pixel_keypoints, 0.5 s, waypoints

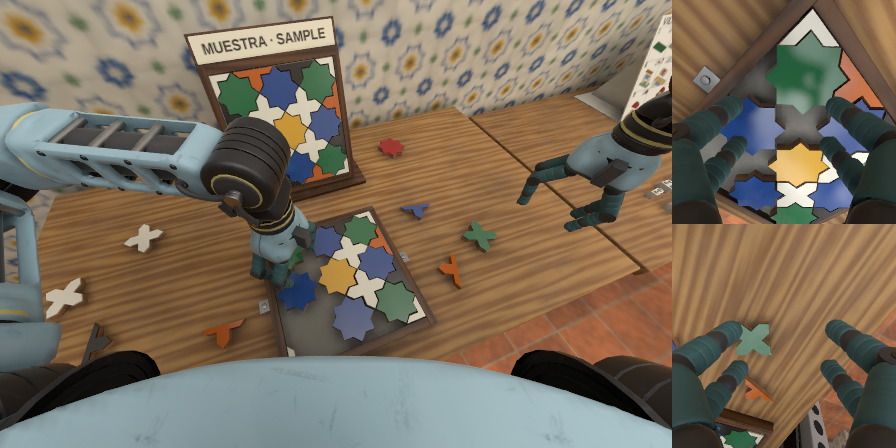R 383 -34 398, 0 54 84, 72 59 -37, 62, tips 19 -39 131, 19 39 131, -19 39 131, -19 -39 131. L -81 62 402, 1 53 85, 41 -77 49, 62, tips 19 39 131, 19 -39 131, -19 -39 131, -19 39 131. Base. Head 0 57. Camera 439, 0 -54 -84

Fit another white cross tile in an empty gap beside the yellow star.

R786388499687451502741491497t500501500i500500500m500500500r500500500 L305455584366490564334545562t500500500i500500500m500499500r500500500 B500500500 E499500
